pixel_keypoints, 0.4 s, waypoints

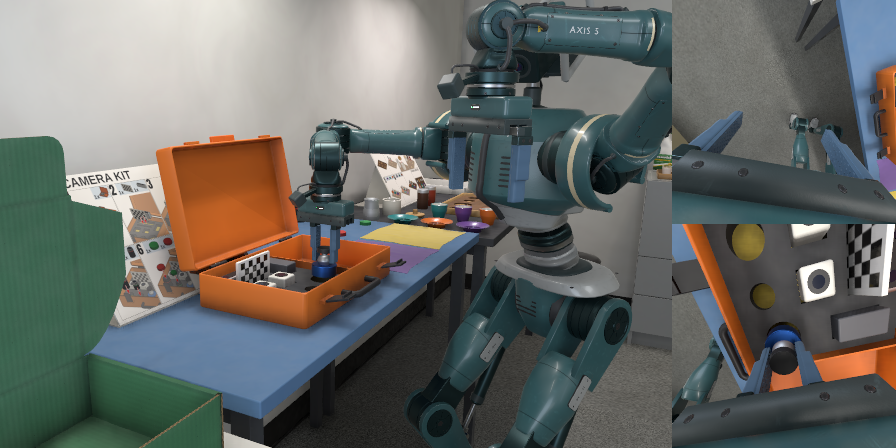R -23 67 1239, -2 98 22, -88 -12 45, 31. L 203 -51 804, -1 98 21, -46 -19 87, 110. Base. Camera 417, 1 -98 -21

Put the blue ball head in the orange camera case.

R489465501497550502480546500 L652309500 B500500500
